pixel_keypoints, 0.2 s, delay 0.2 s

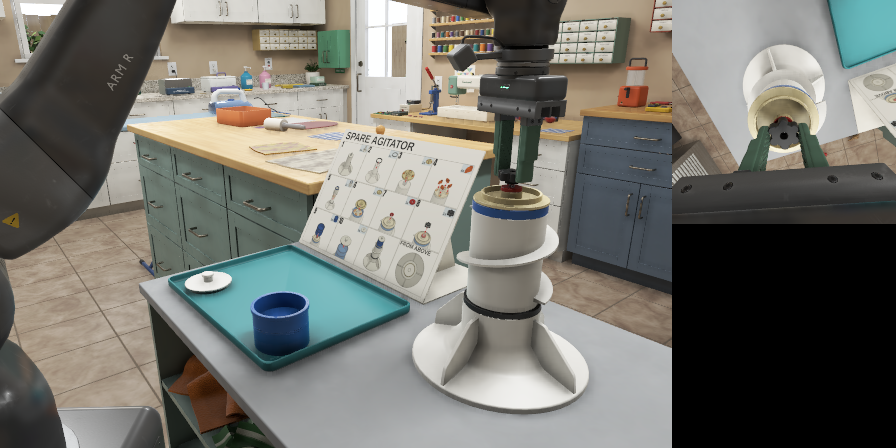R 234 -72 679, 2 95 31, -37 -29 89, 33. Base. Camera 437, -2 -95 -31

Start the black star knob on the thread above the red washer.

R683279500680425502670413498 B500500500
